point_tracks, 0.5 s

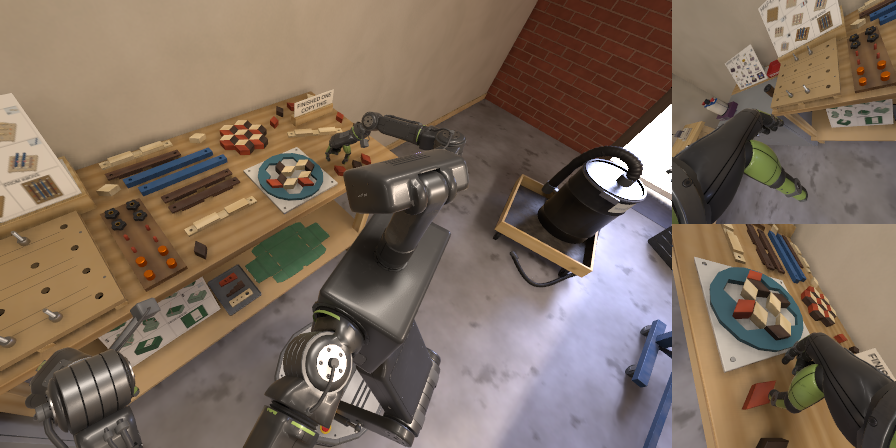R 2 -262 1249, -14 60 79, -98 -18 -4, 29, tips 15 16 124, 15 77 125, 7 44 74, -9 40 66, -21 39 60. L -391 256 505, -15 60 79, 95 31 -6, 96, tips 15 12 123, 21 -106 124, 4 -106 125, -13 -107 122, -28 -104 102. Base. Camera 889, 14 -60 -79
0: (339.8, 134.7, 1.154)
1: (341.3, 160.1, 1.250)
2: (329.5, 157.8, 1.248)
3: (0.015, 0.016, 0.124)
4: (0.015, 0.077, 0.125)
5: (0.007, 0.044, 0.074)
6: (-0.009, 0.040, 0.066)
7: (-0.021, 0.039, 0.060)
10: (57.0, 359.6, 0.411)
11: (130.3, 389.7, 0.501)
12: (66.8, 366.1, 0.508)
13: (0.015, 0.012, 0.123)
14: (0.021, -0.106, 0.124)
15: (0.004, -0.106, 0.125)
16: (-0.013, -0.107, 0.122)
17: (-0.028, -0.104, 0.102)
base: (0.000, 0.000, 0.000)

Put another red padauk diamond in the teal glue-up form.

0: (364.9, 128.2, 1.202)
1: (364.7, 152.6, 1.299)
2: (353.4, 151.6, 1.293)
7: (-0.021, 0.039, 0.059)
10: (57.2, 359.4, 0.411)
11: (130.5, 389.6, 0.501)
12: (66.9, 366.1, 0.508)
